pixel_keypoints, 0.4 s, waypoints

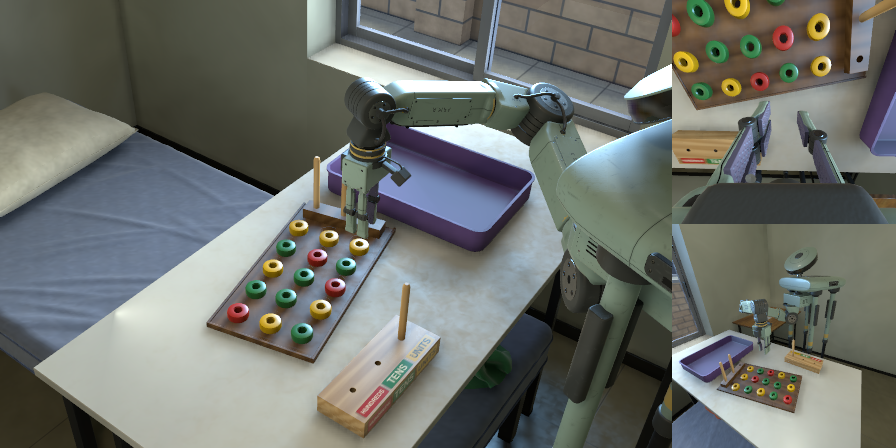R 53 -7 1496, -2 80 60, 58 -48 66, 34. Base. Camera 1065, 2 -79 -61

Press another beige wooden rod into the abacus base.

R513325574503412572518394570 B500500500
